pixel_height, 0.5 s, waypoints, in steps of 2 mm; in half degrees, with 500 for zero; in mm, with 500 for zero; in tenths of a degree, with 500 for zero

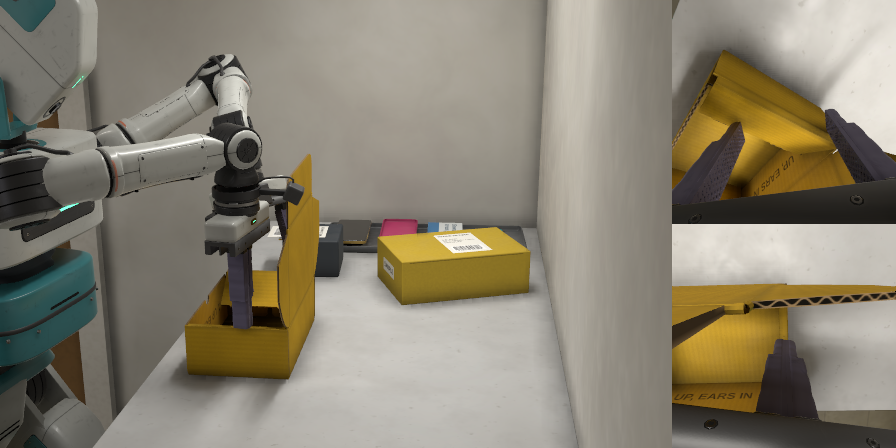R -144 519 1289, 0 100 0, -31 0 -95, 0. L -116 533 1508, 25 94 -24, 80 -6 59, 90. Base. Camera 1411, 0 28 96, 100 1 0

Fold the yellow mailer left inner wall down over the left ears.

R242324442500500501500 L273275440530522472499 B500500500
